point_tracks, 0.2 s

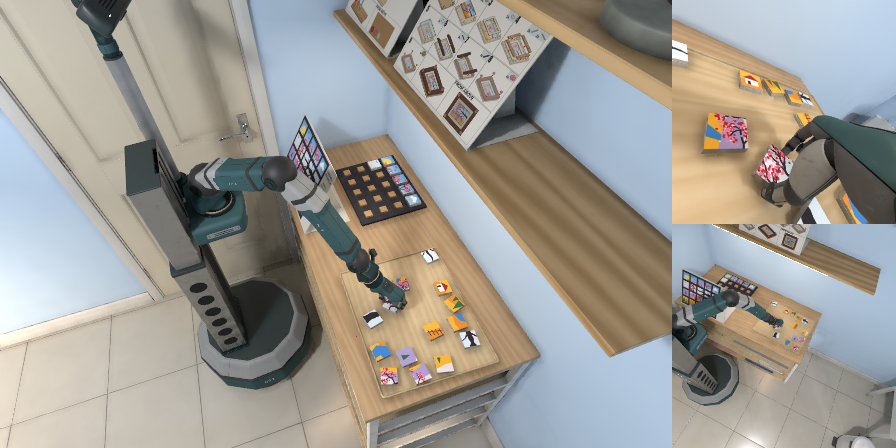R 189 268 1344, 9 62 78, 86 35 -37, 29, tips 15 16 125, 15 77 125, 6 44 66. Base. Camera 1227, -6 -65 -76
0: (392.0, 285.0, 1.250)
1: (384.4, 299.4, 1.353)
2: (397.8, 305.7, 1.335)
3: (0.015, 0.016, 0.125)
4: (0.015, 0.077, 0.125)
5: (0.006, 0.044, 0.066)
base: (0.000, 0.000, 0.000)

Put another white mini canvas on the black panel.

0: (386.8, 288.5, 1.247)
1: (386.7, 298.6, 1.355)
2: (394.7, 304.6, 1.338)
3: (0.016, 0.021, 0.124)
4: (0.016, 0.071, 0.124)
